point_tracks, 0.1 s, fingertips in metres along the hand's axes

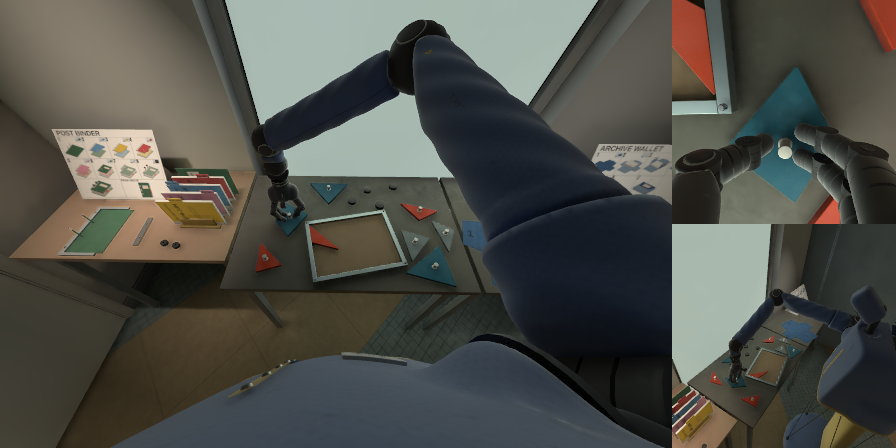R -197 -37 944, 1 61 79, -99 9 -6, 22, tips 0 -23 177, 15 21 178, -15 21 178. Base. Camera 767, 0 -60 -80
0: (282.8, 193.9, 0.849)
1: (293.3, 213.7, 0.945)
2: (283.3, 214.6, 0.943)
3 thumb: (0.000, -0.023, 0.177)
4 index: (0.015, 0.021, 0.178)
5 middle: (-0.015, 0.021, 0.178)
base: (0.000, 0.000, 0.000)

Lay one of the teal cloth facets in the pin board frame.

0: (283.2, 194.5, 0.851)
1: (292.4, 214.2, 0.947)
2: (284.8, 214.9, 0.945)
3 thumb: (0.000, -0.019, 0.177)
4 index: (0.015, 0.017, 0.178)
5 middle: (-0.015, 0.017, 0.178)
